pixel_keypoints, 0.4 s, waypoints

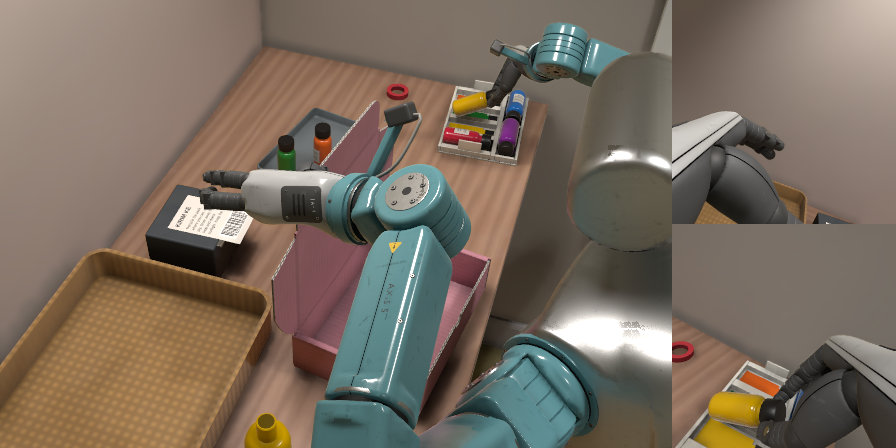R 283 -230 1511, -40 57 72, 28 -67 69, 12, tips 16 26 124, 16 62 126, 7 45 62. L -73 -48 897, -23 -19 95, 97 -11 22, 96, tips 15 12 123, 21 -106 124, 4 -106 125. Base. Camera 960, 1 -72 -69

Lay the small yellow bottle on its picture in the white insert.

R693263506654338508656328503t500506499i501495499m500500501 L451458500 B500500500
